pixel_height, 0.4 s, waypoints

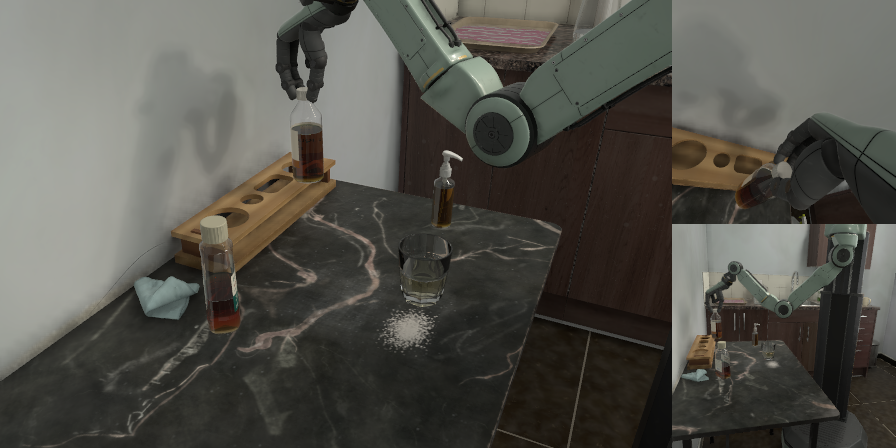R -57 293 1039, 1 100 -2, -67 2 75, 19, tips 20 36 148, 31 73 150, 7 76 149, -13 51 68. Base. Camera 548, 0 47 88, 100 0 0

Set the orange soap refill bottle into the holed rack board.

R295076254501512501485t503522493i498489496m500490495r500501499 B500500500
